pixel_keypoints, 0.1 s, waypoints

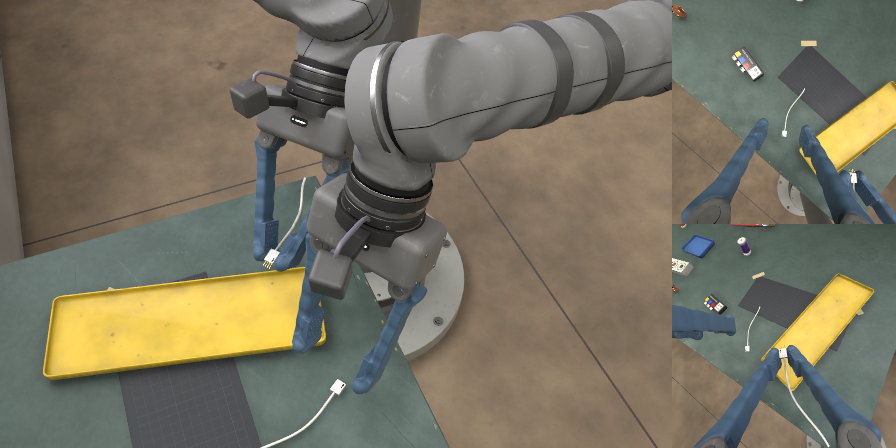R -60 29 677, -26 92 29, -85 -37 39, 10. L 2 115 592, -20 80 57, -81 -47 36, 50. Camera 1505, 0 -61 -79

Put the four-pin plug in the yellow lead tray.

R448392472418558493407541493 L559538423489670434558736431
